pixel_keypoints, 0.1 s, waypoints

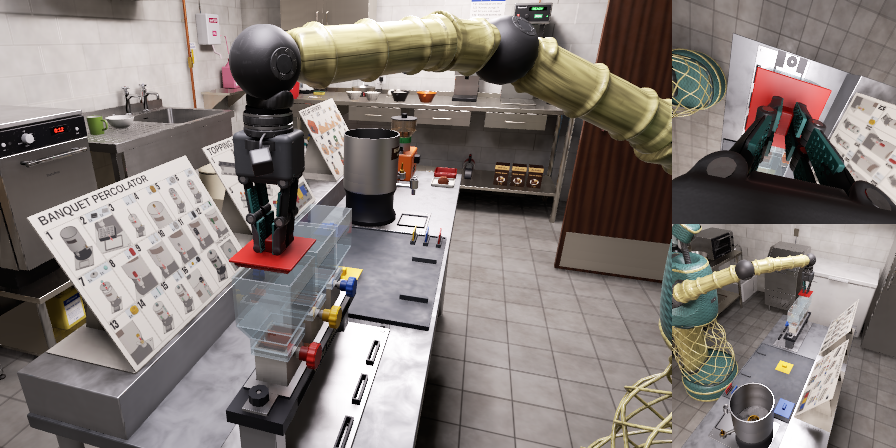R -88 16 646, -1 93 38, -96 -12 26, 15. Base. Camera 614, 0 -93 -38

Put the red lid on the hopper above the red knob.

R433407505446532507429528504 B500500500
